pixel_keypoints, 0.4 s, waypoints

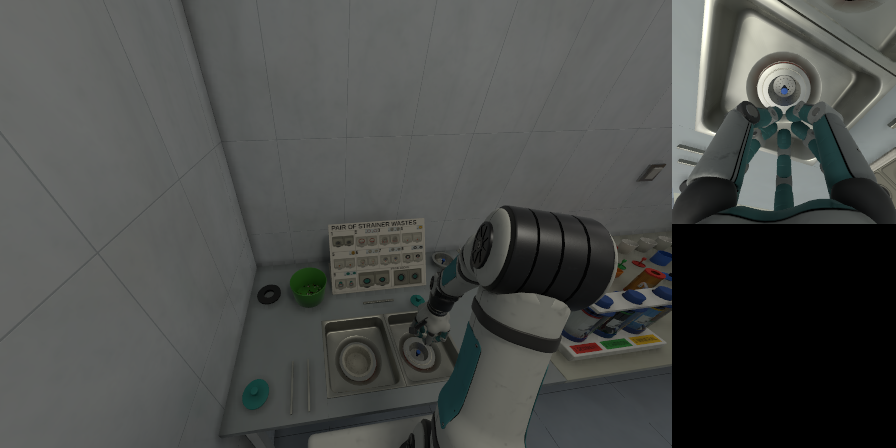R 308 380 768, 0 82 57, 36 -53 76, 18, tips 0 -17 147, 16 -5 146, 10 14 146, -10 14 146, -16 -5 147. Base. Camera 1649, 0 -82 -57

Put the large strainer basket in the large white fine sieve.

R598631496588672490588653501t500500499i500500500m500500500r500500500l501500500 B500499500
